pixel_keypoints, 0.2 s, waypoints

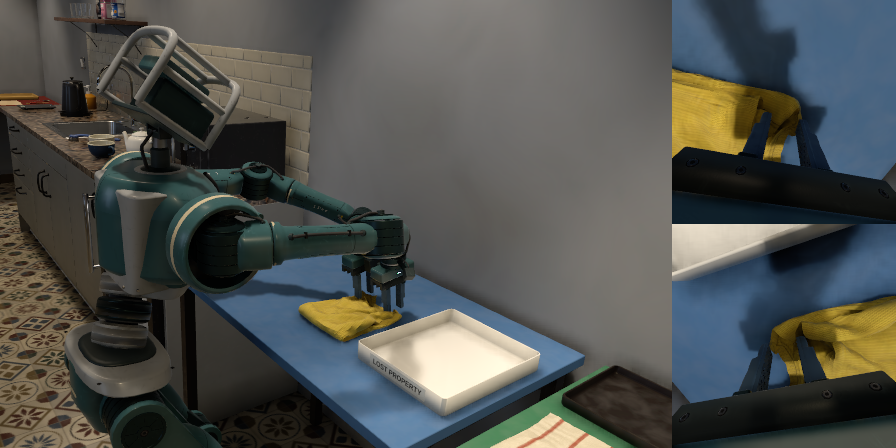R 150 213 1541, 6 92 39, -80 28 -53, 33. L 77 184 1625, 5 92 39, 78 -28 56, 33. Base. Camera 1507, 5 -95 -31

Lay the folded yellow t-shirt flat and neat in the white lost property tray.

R555556499565612499549622499 L526535500535589500521599500 B500500500
